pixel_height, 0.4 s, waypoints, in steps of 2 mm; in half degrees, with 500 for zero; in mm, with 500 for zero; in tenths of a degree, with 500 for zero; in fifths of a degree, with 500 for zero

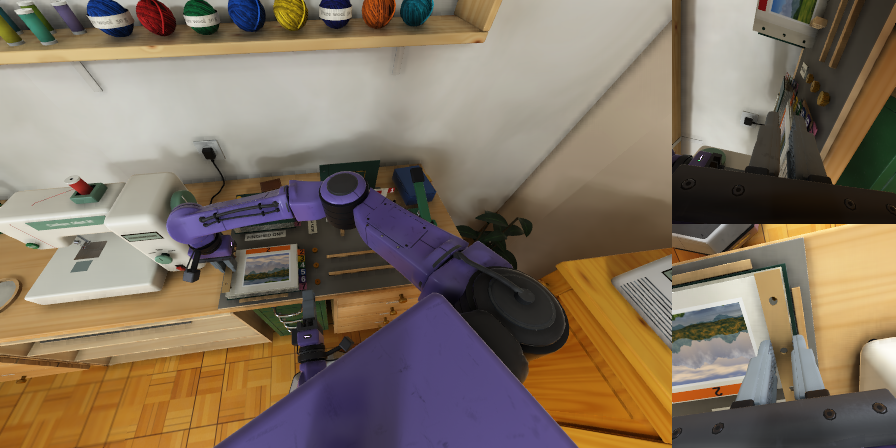R -311 594 284, 0 100 -1, -99 0 -13, 20. L -74 609 201, -13 0 99, 10 100 1, 14. Base. Head -31 54. Camera 1427, 0 81 59, 100 0 0

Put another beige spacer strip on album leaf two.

R230268407500500500492 L308295409500500500500 B500500500
